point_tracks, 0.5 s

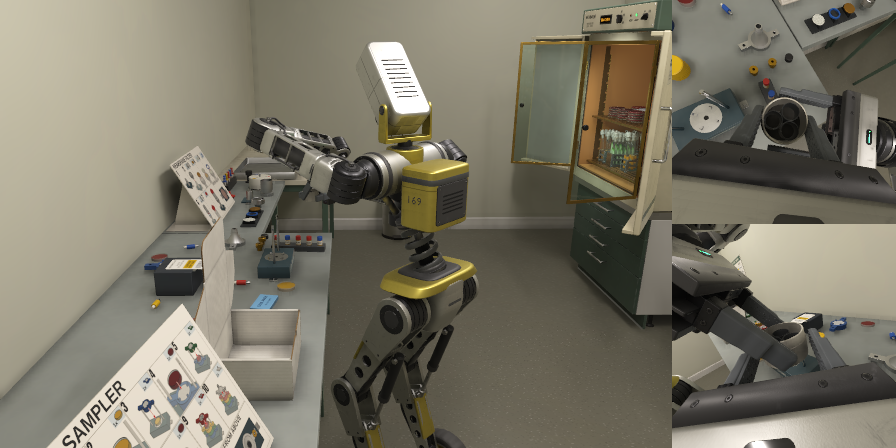R -87 -93 1911, -66 23 -72, -76 -19 63, 66. L -86 -101 1909, -45 64 62, 65 -24 72, 57. Base. Camera 687, -1 -95 -30
0: (332.7, 188.6, 1.997)
1: (318.6, 197.5, 1.884)
2: (300.0, 193.4, 1.938)
10: (325.3, 167.8, 1.835)
11: (317.2, 190.7, 1.937)
12: (301.6, 195.2, 1.882)
base: (0.000, 0.000, 0.000)

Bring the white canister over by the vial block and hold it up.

0: (332.7, 189.7, 1.998)
1: (314.2, 197.6, 1.898)
2: (304.3, 195.4, 1.926)
10: (325.3, 167.7, 1.835)
11: (316.6, 190.8, 1.935)
12: (302.2, 195.0, 1.884)
